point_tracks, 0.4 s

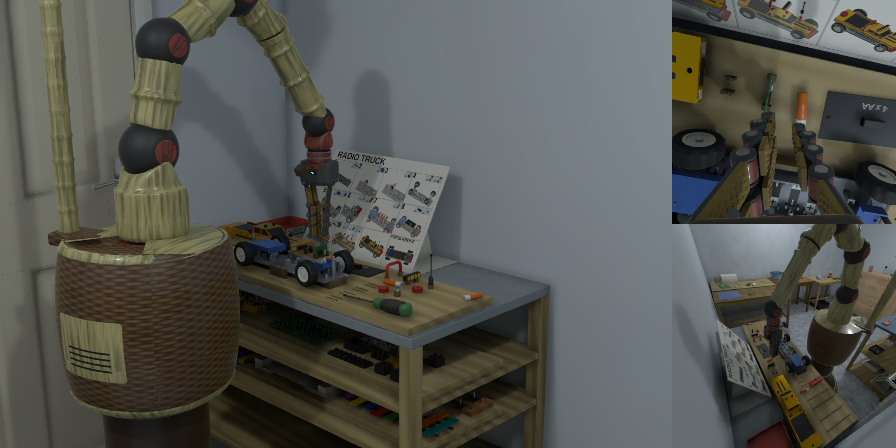R -41 11 2369, 1 97 23, 85 11 -52, 16. Camera 697, -1 -97 -25
0: (318.5, 181.8, 2.340)
1: (313.6, 226.3, 2.378)
2: (325.2, 227.9, 2.359)

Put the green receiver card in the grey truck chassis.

0: (318.2, 183.6, 2.377)
1: (314.3, 227.0, 2.418)
2: (323.6, 229.3, 2.393)
